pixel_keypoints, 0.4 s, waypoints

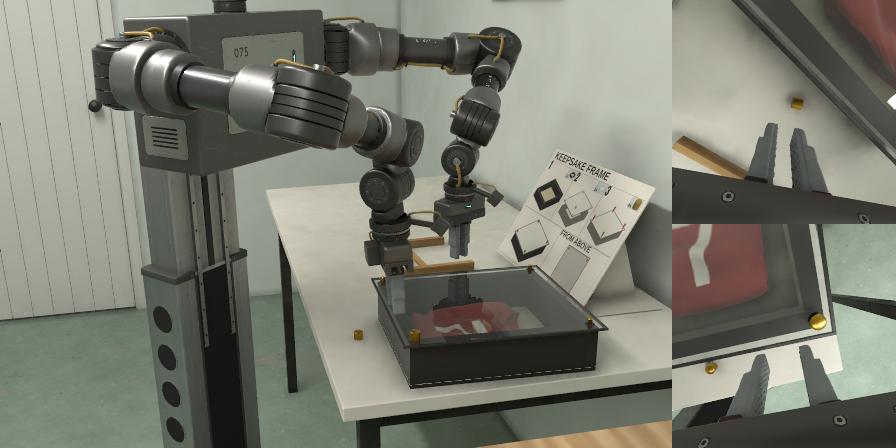R 104 134 1245, 10 95 30, 13 29 -95, 32. L 267 60 1568, 3 95 30, -80 21 -57, 15. Base. Camera 639, -4 -95 -29

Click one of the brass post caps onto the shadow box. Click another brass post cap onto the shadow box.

R529504545535588545541605543 L619466499609546502627544494 B500500500
